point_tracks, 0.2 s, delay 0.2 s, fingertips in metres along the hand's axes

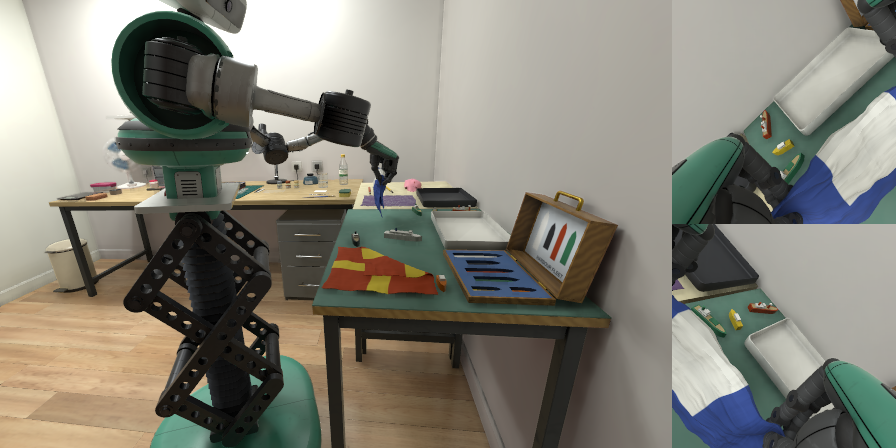R 164 -140 995, 6 95 29, 98 -11 15, 0, tips 20 36 123, 24 48 125, 5 40 122, -10 43 56, -22 42 51. L 179 -198 1180, 5 95 30, -95 -5 31, 0, tips 16 -34 123, 23 -47 125, 6 -47 122, -10 -43 56, -22 -42 51. Base. Camera 347, -4 -95 -30
0: (383.8, 143.4, 0.959)
1: (381.5, 181.0, 0.993)
2: (387.3, 180.4, 0.996)
3 thumb: (0.020, 0.036, 0.123)
4 index: (0.024, 0.048, 0.125)
5 middle: (0.005, 0.040, 0.122)
6 ring: (-0.010, 0.043, 0.056)
7 little: (-0.022, 0.042, 0.051)
10: (380.2, 141.2, 1.144)
11: (377.9, 172.7, 1.184)
12: (383.0, 172.7, 1.177)
13 thumb: (0.016, -0.034, 0.123)
14 index: (0.023, -0.047, 0.125)
15 middle: (0.006, -0.047, 0.122)
16 ring: (-0.010, -0.043, 0.056)
17 little: (-0.022, -0.042, 0.051)
base: (0.000, 0.000, 0.000)

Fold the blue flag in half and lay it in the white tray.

0: (383.7, 142.6, 0.960)
1: (381.4, 180.2, 0.993)
2: (387.2, 179.6, 0.996)
3 thumb: (0.019, 0.066, 0.108)
4 index: (0.018, 0.030, 0.116)
5 middle: (0.004, 0.030, 0.115)
6 ring: (-0.010, 0.043, 0.055)
7 little: (-0.021, 0.041, 0.052)
10: (380.2, 139.7, 1.145)
11: (377.9, 171.2, 1.184)
12: (383.0, 171.2, 1.178)
13 thumb: (0.019, -0.067, 0.107)
14 index: (0.018, -0.030, 0.116)
15 middle: (0.004, -0.036, 0.115)
17 little: (-0.021, -0.041, 0.051)
